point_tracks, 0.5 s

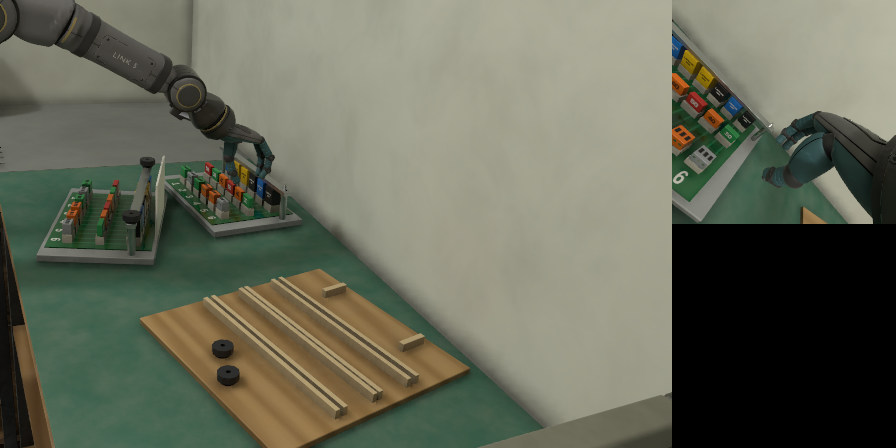R -161 -91 1347, 3 88 47, 84 -28 46, 36, tips 13 15 105, 20 64 105, 6 64 106. Base. Camera 590, 11 -91 -39
0: (241.4, 111.5, 1.291)
1: (233.6, 177.5, 1.335)
2: (261.0, 170.0, 1.360)
3: (0.013, 0.015, 0.105)
4: (0.020, 0.064, 0.105)
5: (0.006, 0.064, 0.106)
base: (0.000, 0.000, 0.000)

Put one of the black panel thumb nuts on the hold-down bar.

0: (233.6, 140.0, 1.168)
1: (225.9, 211.6, 1.212)
2: (255.6, 201.9, 1.240)
